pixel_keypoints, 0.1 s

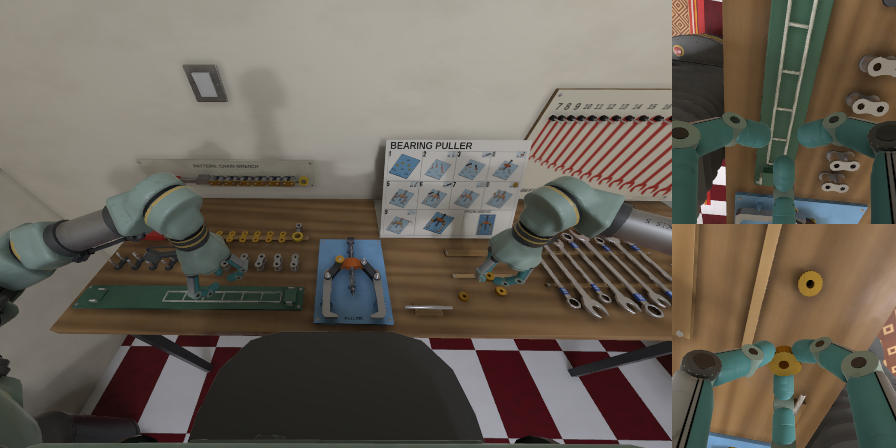R 382 127 557, 0 68 73, -23 71 -66, 18, tips 0 -17 146, 15 8 146, -16 9 146. L -262 131 520, 0 69 73, -62 -57 54, 24, tips 0 20 133, 17 -10 133, -17 -10 133. Base. Head 0 46. Camera 568, 0 -69 -73

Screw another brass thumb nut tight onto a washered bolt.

R661526495633565487638577504t500514493i480489488m521490488 L364536502385574498390591505t500500500i500500500m500500500 B500500500
